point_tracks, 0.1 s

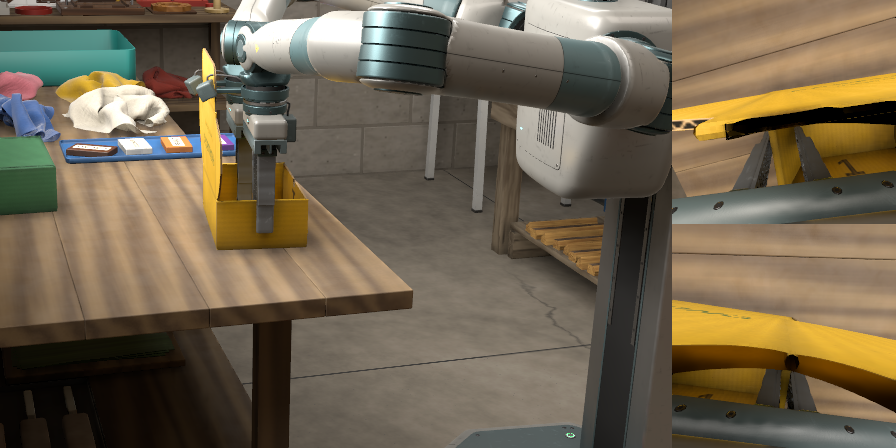R -154 -42 1866, -4 95 30, -20 -30 93, 9. L -110 -6 1673, -4 95 31, -20 -31 93, 35. Base. Camera 549, 3 -95 -30
0: (243.9, 127.3, 1.830)
1: (243.8, 200.2, 1.852)
2: (241.6, 195.4, 1.879)
10: (263.2, 140.8, 1.636)
11: (259.1, 213.5, 1.698)
12: (264.3, 224.7, 1.647)
base: (0.000, 0.000, 0.000)

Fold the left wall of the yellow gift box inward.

0: (243.7, 134.0, 1.835)
1: (244.0, 206.3, 1.860)
2: (242.2, 202.1, 1.883)
10: (262.5, 141.6, 1.636)
11: (258.5, 214.5, 1.698)
12: (263.6, 225.5, 1.647)
